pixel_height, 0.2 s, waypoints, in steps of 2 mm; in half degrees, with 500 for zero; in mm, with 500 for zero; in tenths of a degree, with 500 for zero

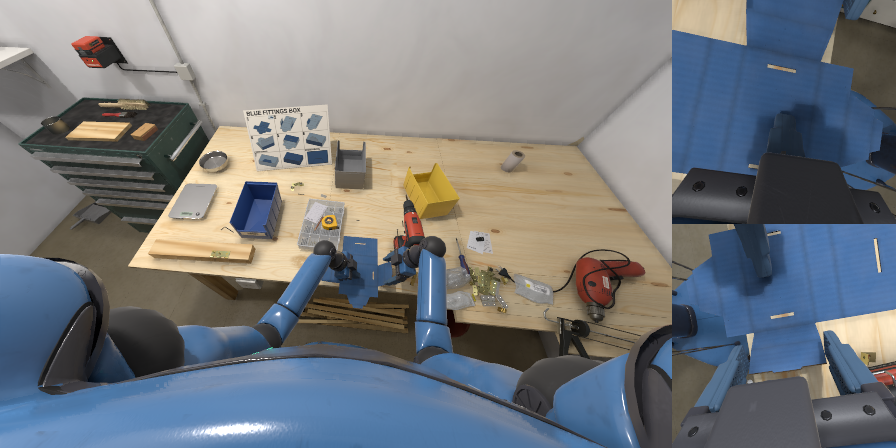R 198 811 327, -43 90 4, 9 0 100, 85. L 80 855 325, 52 85 -4, -8 0 -100, 0. Base. Camera 1685, 0 83 56, 100 0 0

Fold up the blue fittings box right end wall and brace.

R380268441500499501494 L355275413500500500500 B500500500
